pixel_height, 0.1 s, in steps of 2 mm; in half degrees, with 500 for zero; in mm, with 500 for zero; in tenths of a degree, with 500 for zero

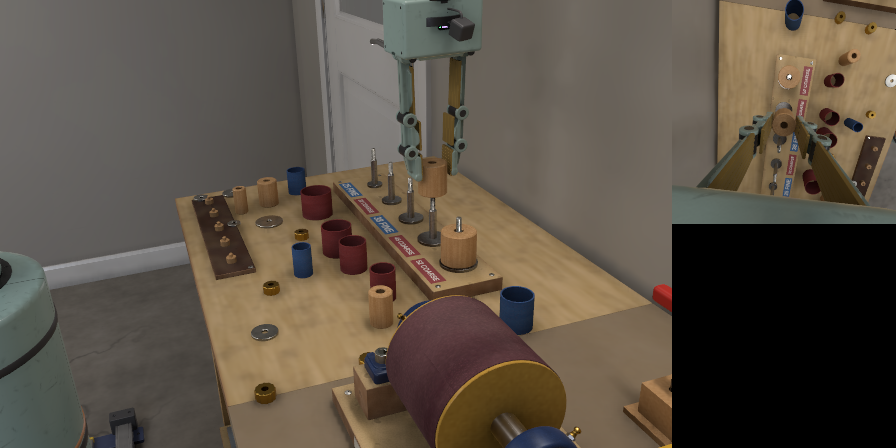R 125 343 985, 0 100 0, -96 0 -30, 44. Base. Camera 1300, -3 41 91, 100 6 0

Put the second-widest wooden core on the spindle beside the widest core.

R431162476500500500495 B500500500
